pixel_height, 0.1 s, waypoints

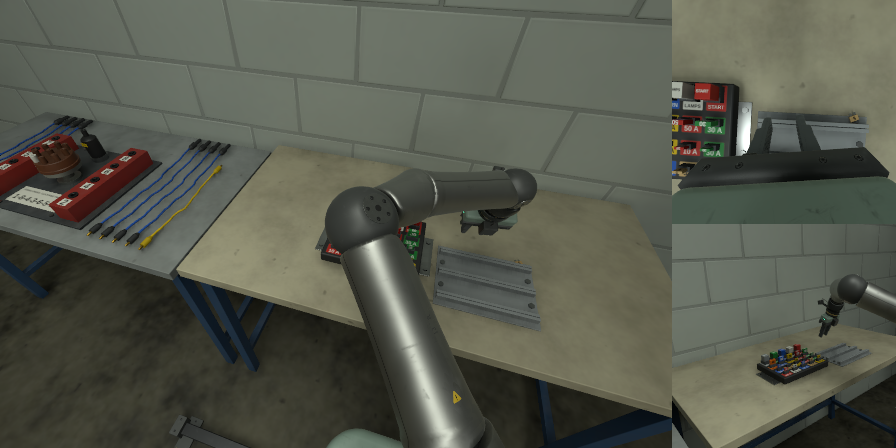R 359 580 551, 7 92 39, 99 0 -16, 34. Base. Camera 688, 0 71 70, 100 0 0

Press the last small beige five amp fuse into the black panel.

R496234097481494503500 B500499500
